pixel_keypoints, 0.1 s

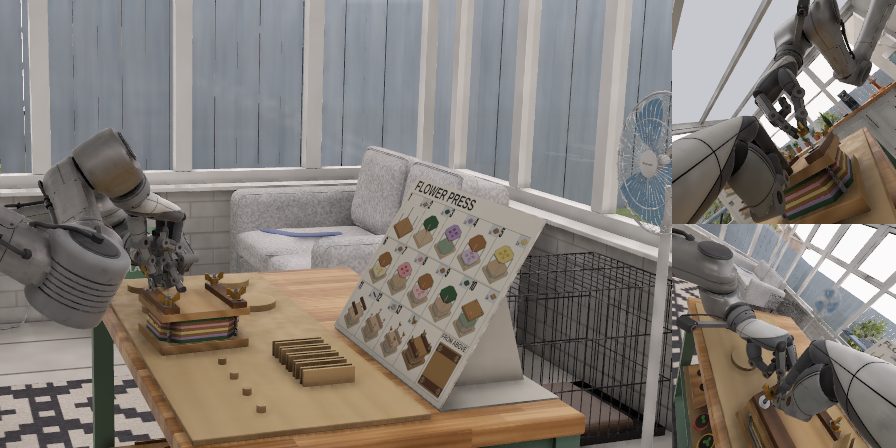R -295 71 1729, 1 96 27, 55 -23 80, 0, tips 18 45 134, 19 58 135, 7 49 68, -11 46 60. L -262 106 1777, 52 72 -45, -43 68 59, 0, tips 23 -48 87, 18 -52 135, 6 -47 81, -10 -43 72. Base. Camera 526, 3 -98 -19

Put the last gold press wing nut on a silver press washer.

R316460499317568499325562499t502526488i504474486m500500500r500499501 L313523500343607501347595501t500500500i504520491m500500501r499500500 B500500500
